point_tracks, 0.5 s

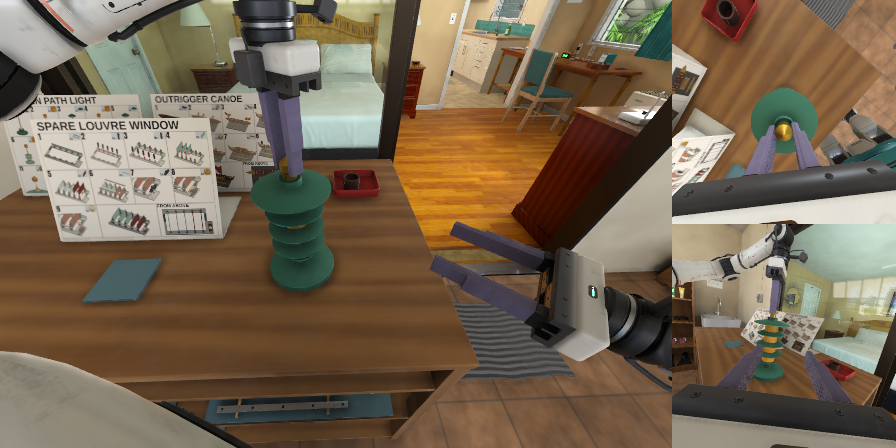R 171 34 361, -80 -40 45, 60 -53 60, 77. L -81 -101 408, 0 75 67, 73 46 -51, 29. Base. Head 21 42. Camera 466, 0 -75 -67
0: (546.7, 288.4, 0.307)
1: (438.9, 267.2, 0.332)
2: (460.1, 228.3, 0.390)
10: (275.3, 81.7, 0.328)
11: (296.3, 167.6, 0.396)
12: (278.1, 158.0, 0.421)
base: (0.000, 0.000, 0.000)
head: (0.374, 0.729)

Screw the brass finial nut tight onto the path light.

0: (546.8, 288.5, 0.307)
1: (439.1, 267.2, 0.332)
2: (460.3, 228.4, 0.390)
10: (275.3, 79.1, 0.326)
11: (294.5, 165.1, 0.396)
12: (279.8, 157.2, 0.416)
head: (0.372, 0.728)
